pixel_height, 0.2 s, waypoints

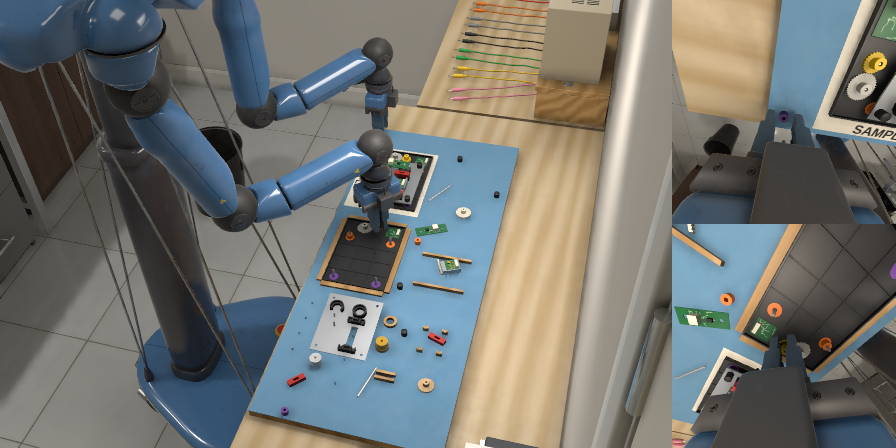R 8 1347 1380, 0 100 0, -89 0 -46, 10. L 25 1356 1745, 0 100 1, -30 1 -95, 26. Base. Camera 1400, -5 70 72, 100 7 0

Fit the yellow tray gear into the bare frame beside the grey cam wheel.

R378224049500500500497 L380127040 B500500500
